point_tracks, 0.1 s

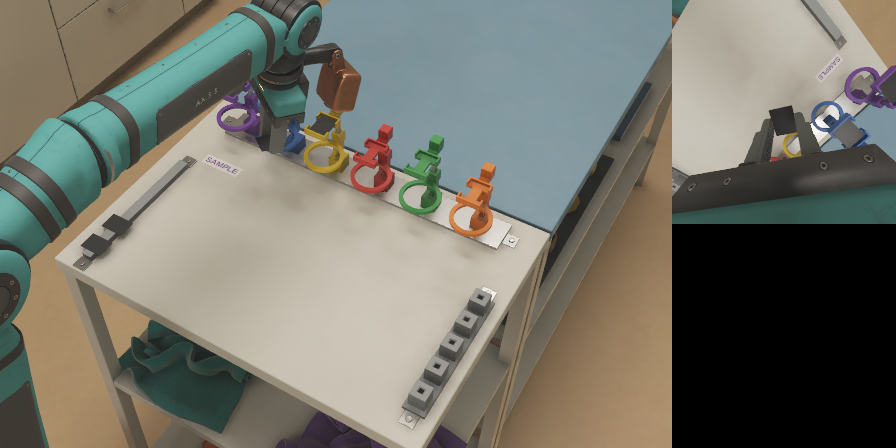R -99 -135 1374, -13 65 75, -41 -73 55, 30. Camera 1089, -1 -67 -74
0: (277.0, 76.0, 1.283)
1: (276.8, 146.8, 1.360)
2: (264.9, 125.0, 1.387)

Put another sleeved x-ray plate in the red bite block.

0: (332.4, 62.8, 1.274)
1: (329.5, 134.9, 1.350)
2: (309.4, 117.2, 1.370)
